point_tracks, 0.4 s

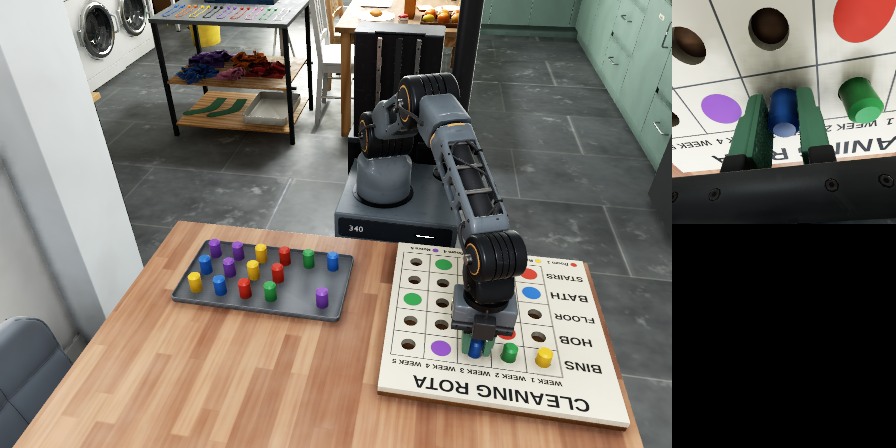R 236 199 882, 1 81 59, 98 10 -15, 23. Base. Camera 1665, -1 -81 -59
0: (486.4, 288.8, 0.811)
1: (462.1, 339.4, 0.885)
2: (488.1, 342.7, 0.879)
base: (0.000, 0.000, 0.000)

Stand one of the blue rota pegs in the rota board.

0: (486.0, 291.5, 0.814)
1: (457.3, 341.2, 0.890)
2: (492.4, 345.7, 0.881)
